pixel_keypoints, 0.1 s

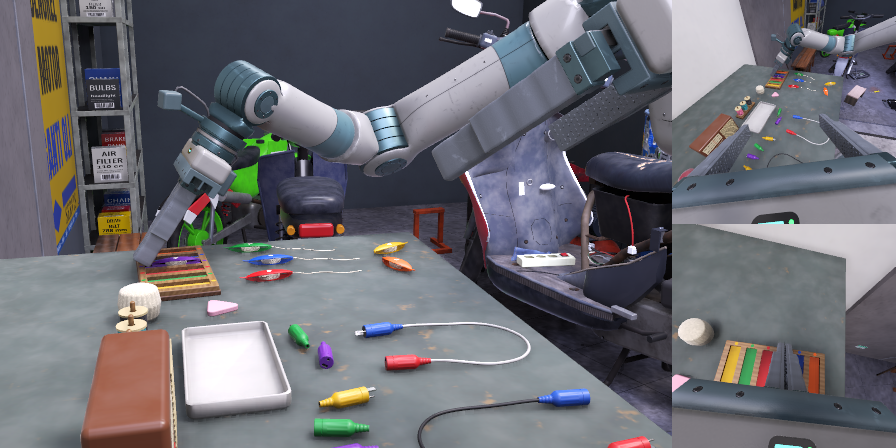R -258 41 949, -54 84 4, -30 -24 92, 1. L 132 -59 514, -52 37 77, 76 -21 61, 128. Camera 307, 0 -97 -25

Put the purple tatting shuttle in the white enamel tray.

R357426498311540496310532500 L819242500733359500611401500
